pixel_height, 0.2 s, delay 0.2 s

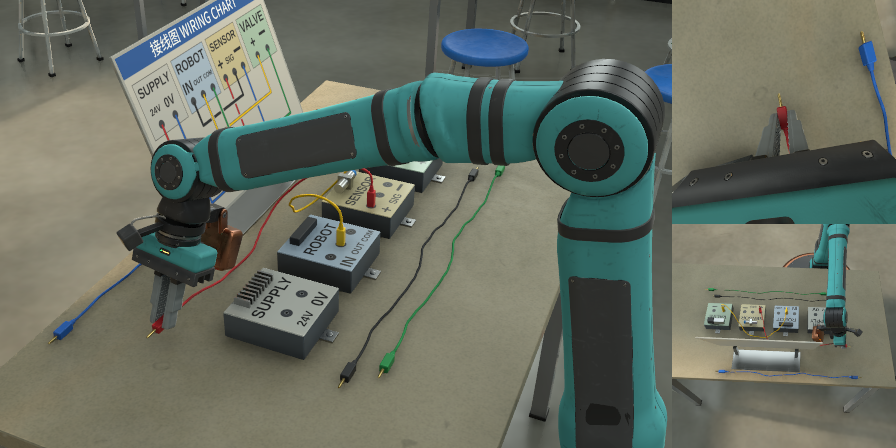R -244 791 977, -21 94 -27, -86 -5 51, 12. Camera 835, 0 54 84, 100 -1 0

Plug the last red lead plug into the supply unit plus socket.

R184306062534481499488
